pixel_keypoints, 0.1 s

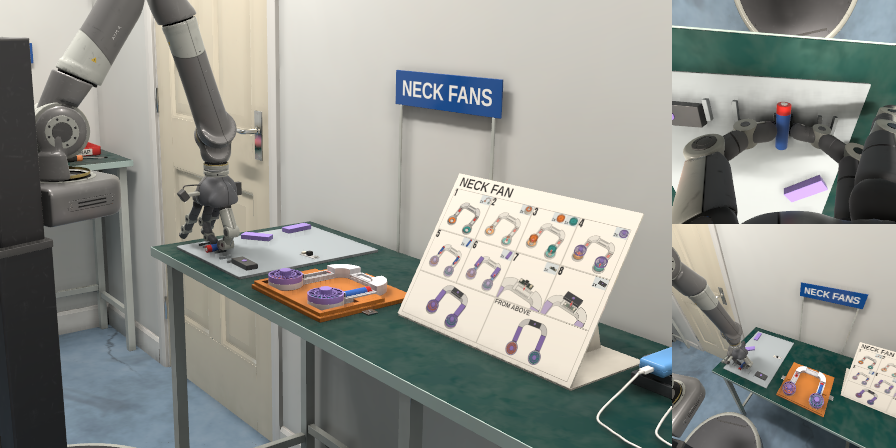R -284 54 2098, -1 97 24, -59 -20 78, 16, tips 0 -21 158, 30 121 160, 0 18 160, -30 122 159. Camera 1378, 1 -97 -24

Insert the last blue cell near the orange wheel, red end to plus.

R381459500385533501379529499t500504500i500503497m500495500r500503497
